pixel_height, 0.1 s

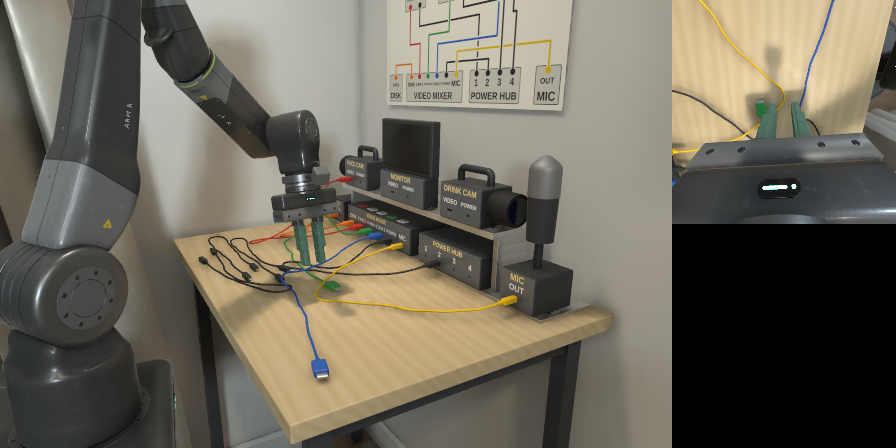R -50 296 838, 11 98 -18, -85 0 -52, 20. Base. Camera 375, -1 27 96, 100 3 0

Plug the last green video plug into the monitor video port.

R312258075500500500500 B500500500
